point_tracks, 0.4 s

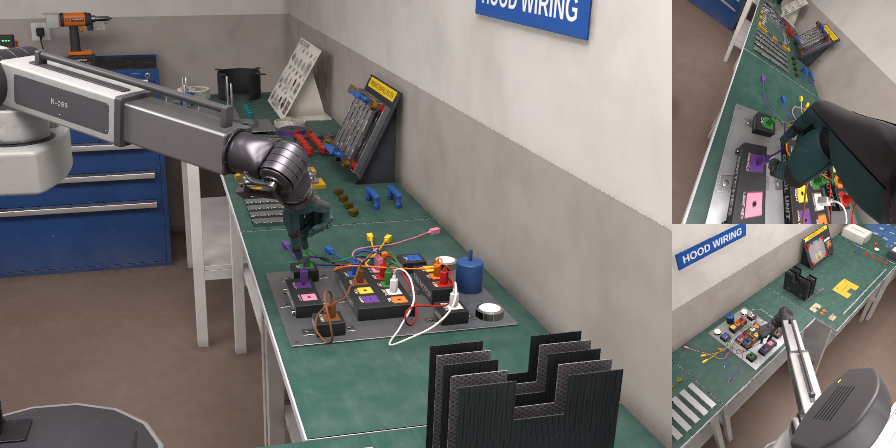R -65 45 1619, 6 93 37, 22 -38 90, 12, tips 15 26 122, 15 69 123, 6 37 87, -9 32 78, -18 32 70. Base. Camera 678, 0 -95 -33
0: (296.4, 187.6, 1.575)
1: (299.0, 249.8, 1.605)
2: (303.2, 243.2, 1.634)
3: (0.015, 0.026, 0.122)
4: (0.015, 0.069, 0.123)
5: (0.006, 0.037, 0.087)
6: (-0.009, 0.032, 0.078)
7: (-0.018, 0.032, 0.070)
base: (0.000, 0.000, 0.000)

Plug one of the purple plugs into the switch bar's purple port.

0: (298.4, 182.9, 1.572)
1: (297.2, 244.0, 1.610)
2: (307.9, 237.9, 1.632)
5: (0.006, 0.037, 0.088)
7: (-0.018, 0.032, 0.071)
